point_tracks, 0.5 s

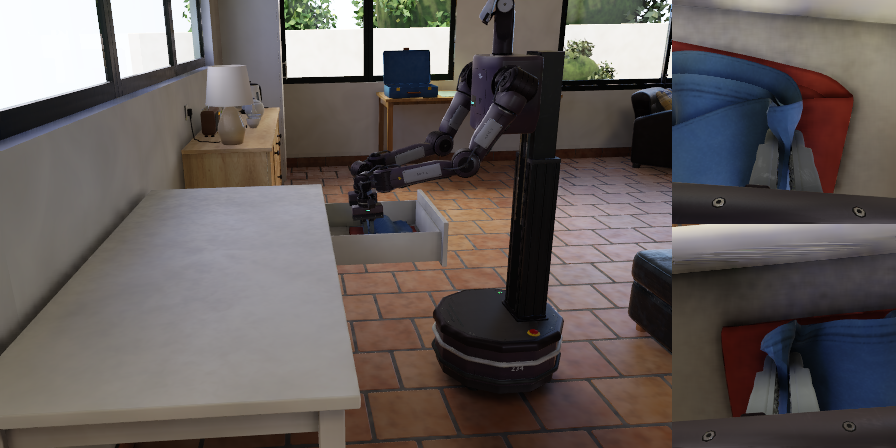R 113 -15 2347, 7 93 36, 99 -9 4, 8. L 123 47 2156, 8 96 26, -99 10 -4, 8. Base. Camera 771, -2 -95 -31
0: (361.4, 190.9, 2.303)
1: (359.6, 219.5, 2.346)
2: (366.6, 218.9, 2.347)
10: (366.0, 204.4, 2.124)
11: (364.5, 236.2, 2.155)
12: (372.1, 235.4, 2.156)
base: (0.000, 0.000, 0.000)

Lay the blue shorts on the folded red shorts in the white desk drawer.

0: (356.5, 194.5, 2.307)
1: (356.0, 223.0, 2.350)
2: (362.1, 222.3, 2.351)
10: (360.9, 208.4, 2.127)
11: (360.3, 240.0, 2.158)
12: (367.0, 239.3, 2.159)
